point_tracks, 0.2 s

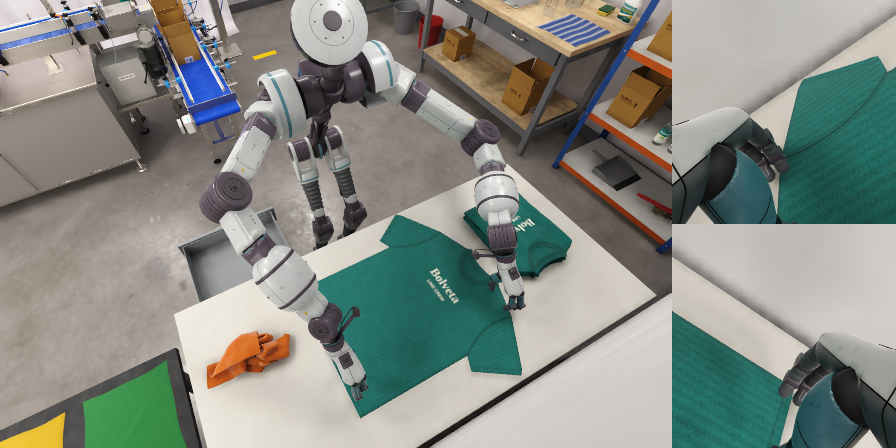R 52 480 1156, 5 59 81, 45 71 -54, 60, tips 22 18 153, 30 98 155, 6 98 154. L 598 263 1328, 5 58 81, -45 -71 54, 60, tips 22 -18 153, 30 -98 154, 6 -99 154. Base. Camera 2094, -5 -59 -81
0: (350.9, 364.4, 1.059)
1: (345.4, 363.2, 1.177)
2: (357.4, 386.9, 1.134)
3: (0.022, 0.018, 0.153)
4: (0.030, 0.098, 0.155)
5: (0.006, 0.098, 0.154)
10: (510.6, 280.4, 1.231)
11: (491.9, 286.6, 1.350)
12: (507.2, 304.7, 1.306)
13: (0.022, -0.018, 0.153)
14: (0.030, -0.098, 0.154)
15: (0.006, -0.099, 0.154)
base: (0.000, 0.000, 0.000)

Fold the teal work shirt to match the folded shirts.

0: (351.0, 366.4, 1.077)
1: (345.6, 365.1, 1.195)
2: (357.4, 388.5, 1.152)
10: (509.4, 281.7, 1.233)
11: (490.9, 287.7, 1.352)
12: (506.2, 305.9, 1.308)
13: (0.022, -0.017, 0.153)
15: (0.006, -0.098, 0.154)
